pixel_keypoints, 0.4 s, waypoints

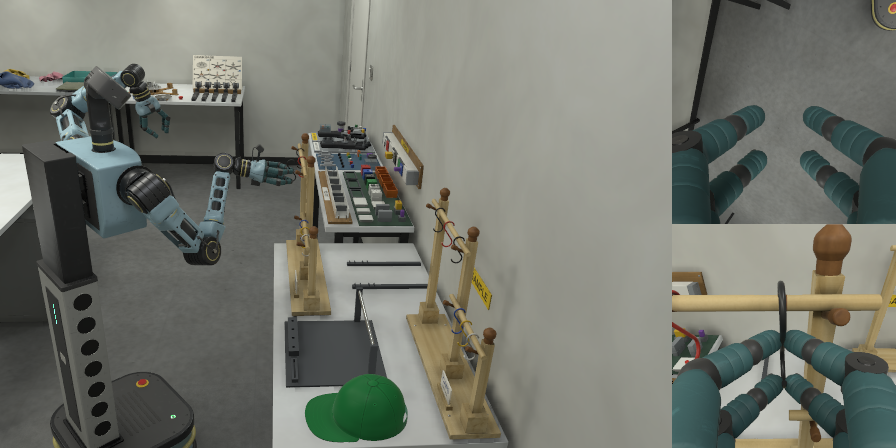R -160 -165 1959, 97 15 19, 11 41 -90, 0, tips 19 -9 130, 19 7 131, -19 8 131, -19 -8 131. L -658 -347 2141, 25 79 56, -82 48 -31, 25, tips 18 21 131, 19 -21 131, -19 -21 131, -19 20 131. Base. Camera 1060, 5 -91 -42

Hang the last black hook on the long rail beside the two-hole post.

R428420505462428502462431502t500505498i500492496m500492496r500508496 L310316500317365499330355501t500500500i500500500m500500500r500500500 B500500500
